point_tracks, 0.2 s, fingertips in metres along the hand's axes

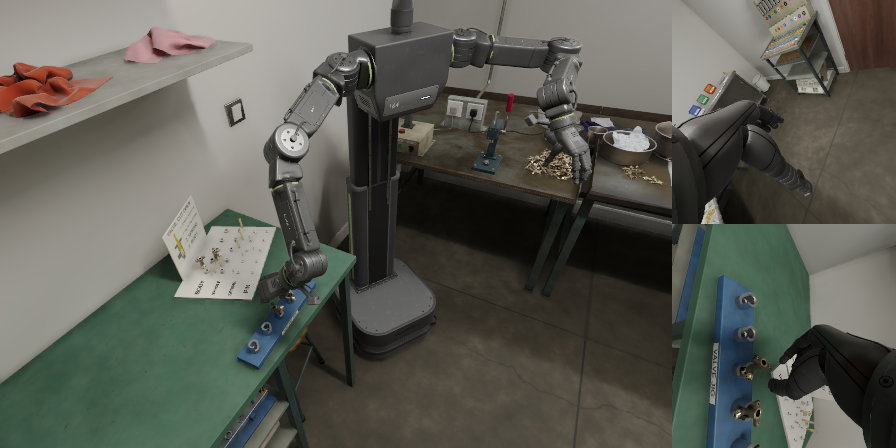R -166 200 993, -8 40 91, -95 25 -19, 14, tips 13 20 104, 13 58 105, 5 36 62, -8 34 55, -18 33 50. L 612 -142 1000, 6 77 64, -44 -55 71, 81, tips 13 10 103, 18 -89 104, 3 -90 105, -11 -90 102, -24 -88 86. Base. Camera 880, -6 -77 -64
0: (269.6, 286.6, 0.884)
1: (279.5, 295.4, 0.997)
2: (267.1, 299.1, 0.990)
3 thumb: (0.013, 0.020, 0.104)
4 index: (0.013, 0.058, 0.105)
5 middle: (0.005, 0.036, 0.062)
6 ring: (-0.008, 0.034, 0.055)
7 little: (-0.018, 0.033, 0.050)
10: (576.2, 129.7, 0.924)
11: (544.9, 162.7, 1.036)
12: (577.1, 179.5, 0.964)
13 thumb: (0.013, 0.010, 0.103)
14 index: (0.018, -0.089, 0.104)
15 middle: (0.003, -0.090, 0.105)
16 ring: (-0.011, -0.090, 0.102)
17 little: (-0.024, -0.088, 0.086)
base: (0.000, 0.000, 0.000)

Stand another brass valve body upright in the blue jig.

0: (261.8, 277.6, 0.880)
1: (277.0, 292.1, 0.986)
2: (265.7, 296.4, 0.981)
3 thumb: (0.013, 0.023, 0.104)
4 index: (0.013, 0.055, 0.105)
6 ring: (-0.009, 0.034, 0.055)
7 little: (-0.018, 0.033, 0.049)
10: (576.1, 129.6, 0.924)
11: (544.7, 162.5, 1.036)
12: (577.0, 179.4, 0.964)
